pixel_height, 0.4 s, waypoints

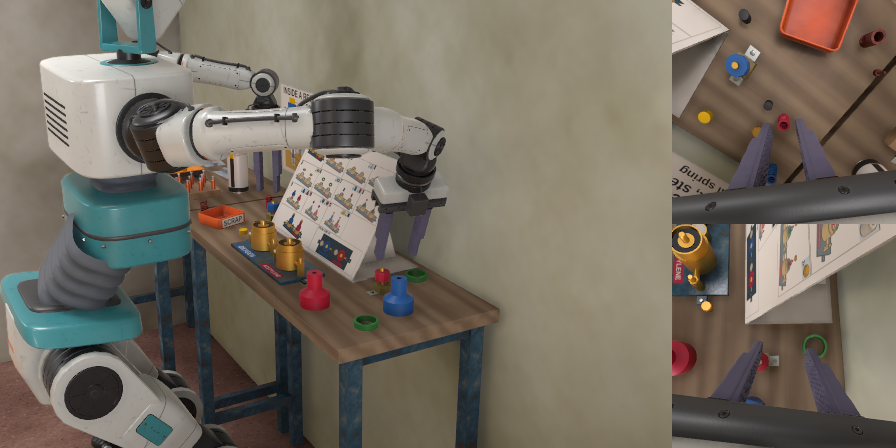R 113 553 1485, -13 92 37, 94 0 33, 58. L -170 573 1996, 0 100 1, -96 0 28, 32. Base. Camera 629, 0 32 95, 100 0 0

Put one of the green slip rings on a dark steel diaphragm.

R415258042509540501500 L267186056500500500500 B500500500
